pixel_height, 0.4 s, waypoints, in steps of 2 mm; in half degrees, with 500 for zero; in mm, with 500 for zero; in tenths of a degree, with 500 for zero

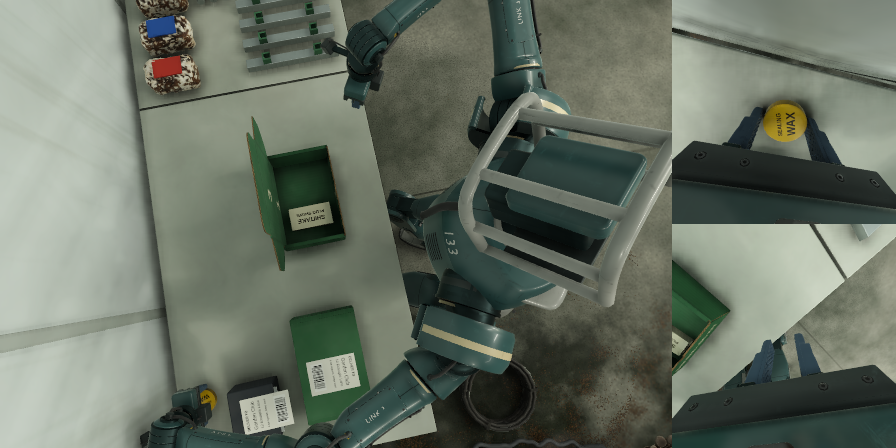R 56 859 435, 0 100 0, 32 0 95, 30. L -324 987 -301, 0 100 0, -20 0 98, 59. Base. Camera 1822, 0 99 14, 100 0 0

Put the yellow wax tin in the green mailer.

R358096481 L202402420500500500493 B500500500
